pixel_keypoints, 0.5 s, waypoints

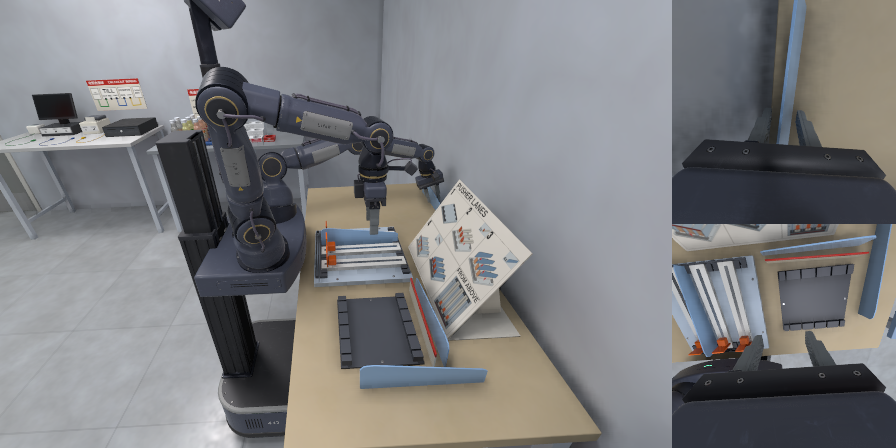R 92 -4 811, 3 86 50, 4 50 -86, 60. L 444 -119 1452, 33 81 49, -94 32 11, 35. Base. Camera 1500, -4 -86 -50

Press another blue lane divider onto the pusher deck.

R536431500 L591425500593461499597459501 B500500500
